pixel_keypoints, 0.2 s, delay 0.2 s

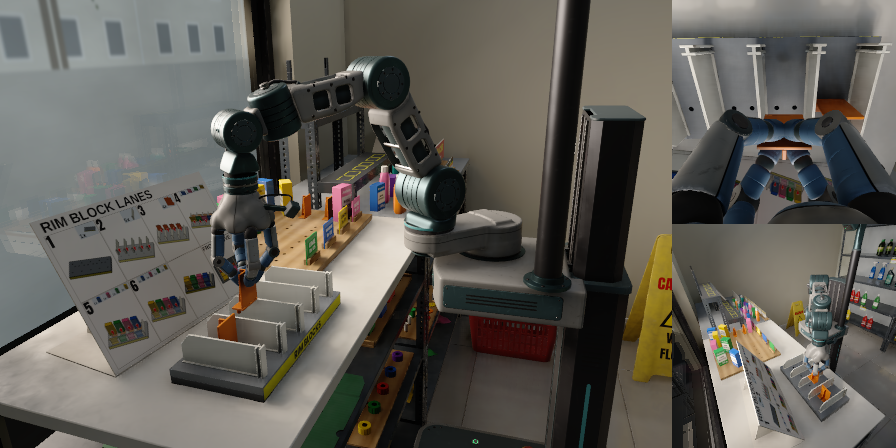R -160 94 952, 2 95 31, -91 14 -39, 4, tips 0 -11 155, 11 0 155, 0 12 156, -12 0 156. Base. Camera 1395, -4 -95 -31

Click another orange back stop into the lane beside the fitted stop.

R406510506418601505407605508t500521486i465502472m498462468r538502468 B500500500
